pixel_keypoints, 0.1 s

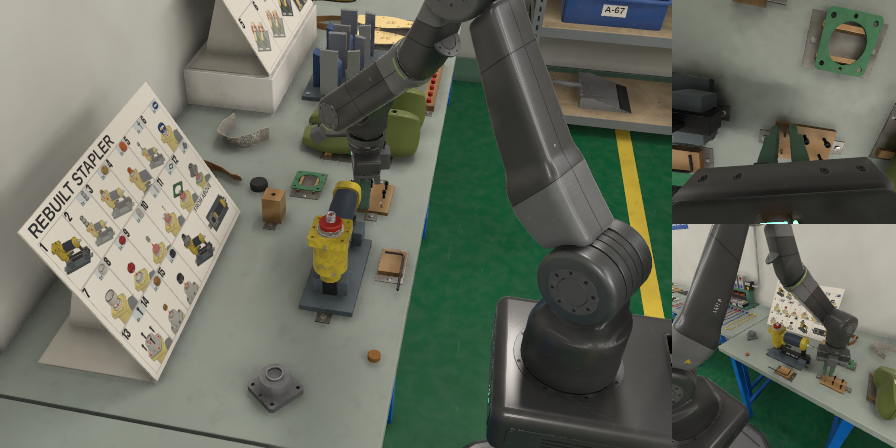R 53 -48 1425, -1 78 62, -5 -62 78, 14. Base. Camera 1673, 1 -78 -62

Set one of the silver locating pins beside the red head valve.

R528382499526466503526456496
